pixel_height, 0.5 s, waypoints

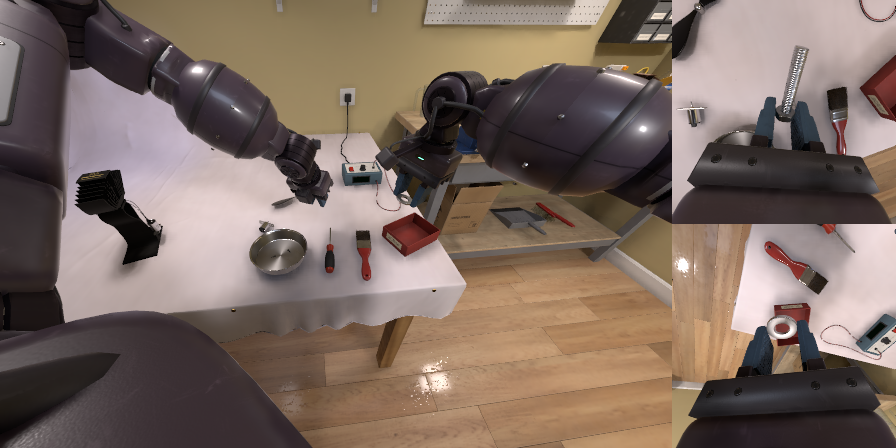R 150 247 383, -14 99 9, -65 -16 75, 32. L -48 343 509, 19 87 45, 92 0 -38, 22. Camera 473, 0 65 76, 100 0 0

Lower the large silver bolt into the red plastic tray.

R389168276502506507468 L322199153531563475478
